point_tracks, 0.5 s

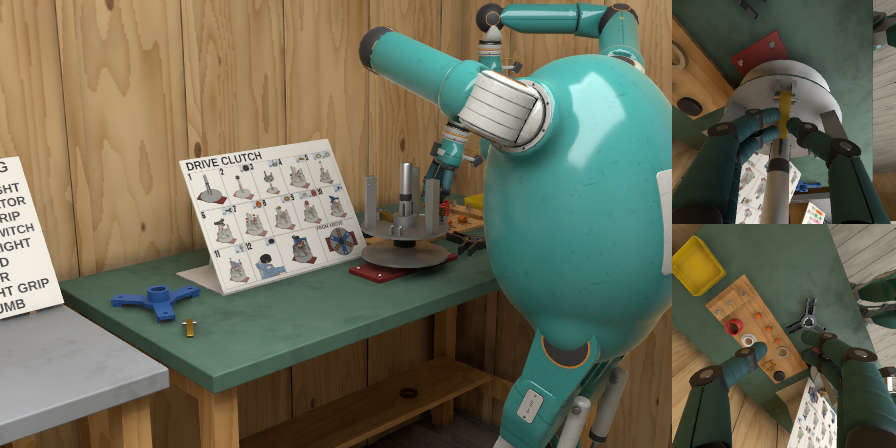R 378 -271 2097, 1 97 26, 20 25 -95, 37, tips 0 -27 145, 12 26 147, -12 27 147. L 221 -50 1908, -29 93 22, 21 29 -93, 6, tips 0 11 145, 12 -12 146, -12 -12 146. Base. Camera 604, -1 -96 -26
0: (488.2, 65.4, 2.065)
1: (482.3, 112.7, 2.123)
2: (490.8, 115.7, 2.070)
3: (0.000, -0.027, 0.145)
4: (0.012, 0.026, 0.147)
5: (-0.012, 0.027, 0.147)
10: (449.1, 150.8, 1.882)
11: (434.1, 202.6, 1.896)
12: (430.4, 199.5, 1.920)
13: (0.000, 0.011, 0.145)
14: (0.012, -0.012, 0.146)
15: (-0.012, -0.012, 0.146)
base: (0.000, 0.000, 0.000)

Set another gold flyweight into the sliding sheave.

0: (488.1, 65.4, 2.065)
1: (482.3, 112.8, 2.124)
2: (490.8, 115.7, 2.070)
3: (0.000, -0.028, 0.145)
5: (-0.012, 0.027, 0.146)
10: (449.0, 155.8, 1.884)
11: (433.1, 206.9, 1.902)
12: (430.3, 204.5, 1.921)
13: (0.000, -0.010, 0.134)
14: (0.012, 0.006, 0.137)
15: (-0.012, 0.004, 0.139)
